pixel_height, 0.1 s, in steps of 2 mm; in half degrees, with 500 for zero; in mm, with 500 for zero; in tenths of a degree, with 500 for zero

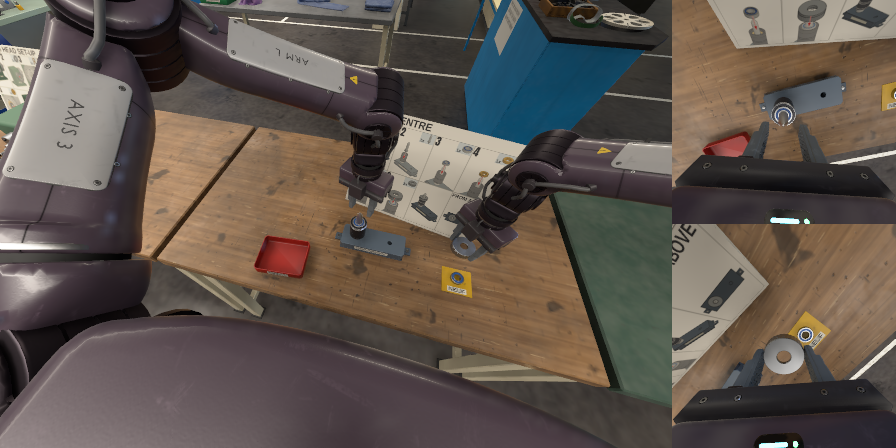R 323 514 279, 0 100 0, 43 0 -90, 56. L 63 457 361, -1 100 0, 82 0 -57, 42. Base. Camera 1476, 0 83 56, 100 0 0

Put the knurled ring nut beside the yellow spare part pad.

R481253475500517500490 L361208506500501499500 B500500500
